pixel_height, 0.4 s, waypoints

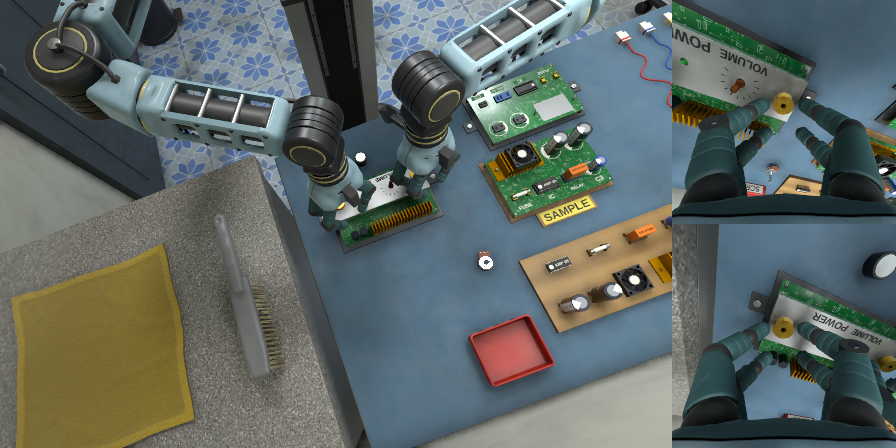R -72 607 241, 6 100 -7, 75 0 67, 28, tips 19 -22 131, 19 22 131, -19 22 131, -19 -21 131. L 68 607 290, 5 100 -7, 74 0 67, 29, tips 18 23 131, 19 -23 131, -19 -22 131, -19 22 131. Base. Camera 660, -14 93 33, 99 14 0

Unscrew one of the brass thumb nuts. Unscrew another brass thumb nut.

R344208052500499500491t500505500i500496500m500496500r500504500 L423177053501499500489t500494499i500505500m500505500r500496500 B500500500
